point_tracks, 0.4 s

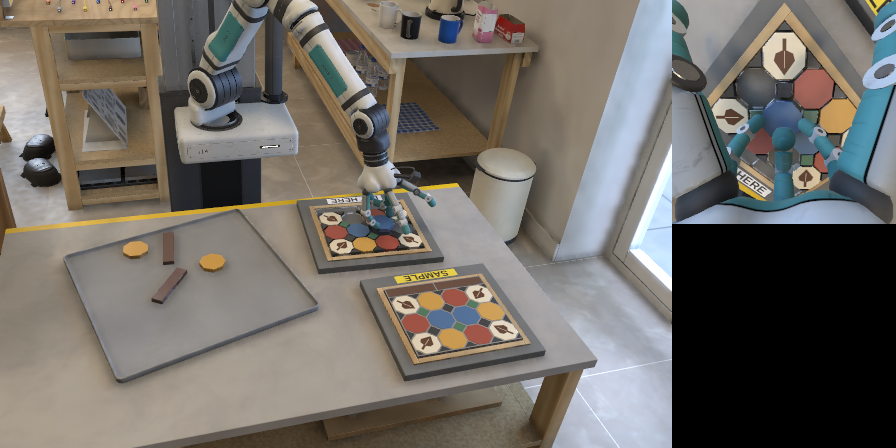R 122 -15 1604, 17 88 44, -98 18 2, 96, tips 0 -119 127, 111 -36 130, 14 25 148, 12 -17 93, -30 -14 149. Base. Camera 969, 6 -81 -58
0: (377.3, 172.3, 1.551)
1: (407.4, 212.5, 1.603)
2: (361.1, 221.1, 1.605)
3: (0.000, -0.119, 0.127)
4: (0.111, -0.036, 0.130)
5: (0.014, 0.025, 0.148)
6: (0.012, -0.017, 0.093)
7: (-0.030, -0.014, 0.149)
base: (0.000, 0.000, 0.000)

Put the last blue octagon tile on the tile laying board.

0: (375.7, 173.5, 1.551)
1: (403.6, 213.1, 1.605)
2: (363.8, 222.4, 1.603)
3: (0.000, -0.118, 0.127)
4: (0.112, -0.036, 0.129)
5: (0.004, 0.015, 0.143)
7: (-0.020, -0.006, 0.145)
